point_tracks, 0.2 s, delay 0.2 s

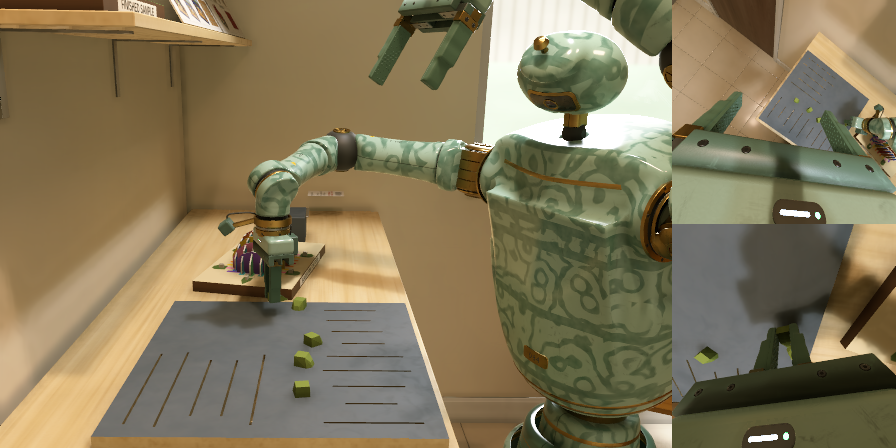R -120 132 1177, -3 97 25, -37 -24 90, 17. L 81 -176 731, -49 87 -1, -43 -24 87, 110. Base. Camera 490, 2 -97 -26
0: (271.7, 231.7, 1.147)
1: (274.4, 296.1, 1.160)
2: (268.9, 289.6, 1.193)
10: (453.9, -14.9, 0.731)
11: (376.9, 72.3, 0.787)
12: (435.3, 75.3, 0.674)
base: (0.000, 0.000, 0.000)

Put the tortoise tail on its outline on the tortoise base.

0: (267.7, 227.8, 1.169)
1: (267.5, 289.7, 1.189)
2: (267.7, 286.0, 1.208)
10: (453.8, -14.9, 0.731)
11: (376.8, 72.3, 0.787)
12: (435.3, 75.3, 0.674)
